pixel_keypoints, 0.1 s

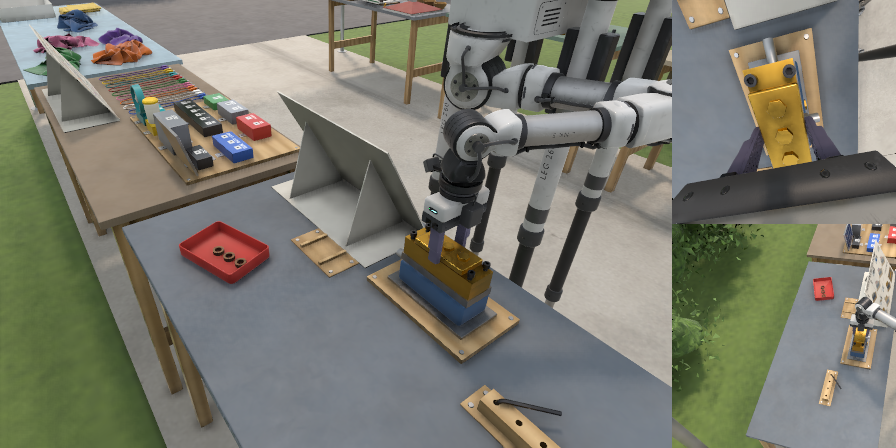R 203 46 812, 0 81 58, 81 -34 47, 56. Base. Camera 639, 0 -82 -58

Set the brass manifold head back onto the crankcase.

R620455503591552497627524508 B500500500
